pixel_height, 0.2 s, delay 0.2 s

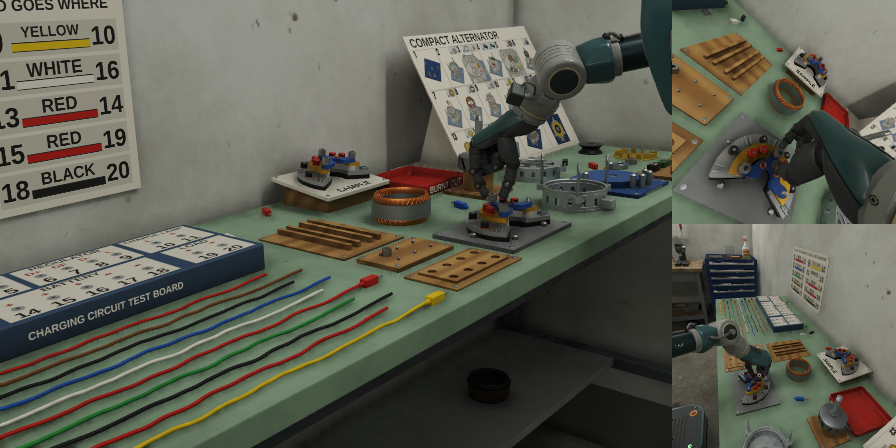R 248 306 1289, 2 100 -1, -76 2 65, 10, tips 15 29 124, 16 63 125, 7 45 63, -10 43 56, -22 42 51. Base. Camera 368, -1 27 96, 100 4 0

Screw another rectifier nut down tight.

R492189061500433501499t500501500i499501500m500500505r500498504l500499502 B500500500
